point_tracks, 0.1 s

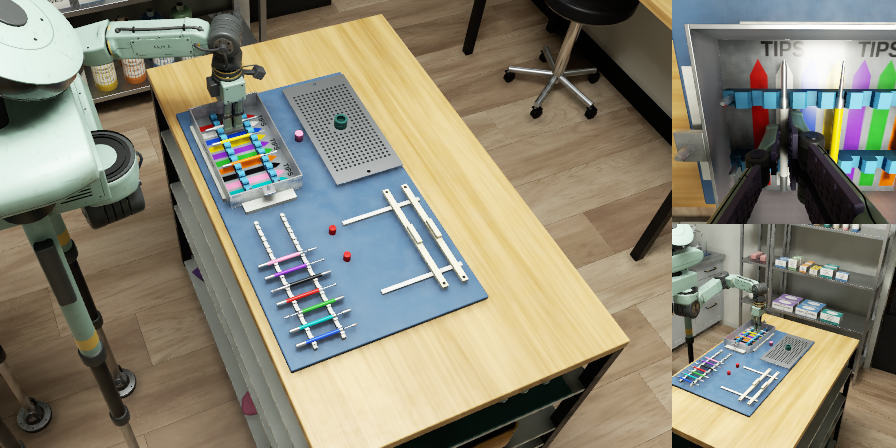R -246 -244 1744, -6 61 79, 41 74 -53, 6. Base. Camera 1289, 6 -61 -79
0: (227.7, 80.7, 1.649)
1: (228.6, 115.6, 1.751)
2: (232.4, 123.1, 1.737)
base: (0.000, 0.000, 0.000)

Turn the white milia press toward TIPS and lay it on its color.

0: (227.8, 81.6, 1.651)
1: (229.2, 117.3, 1.751)
2: (232.1, 122.9, 1.741)
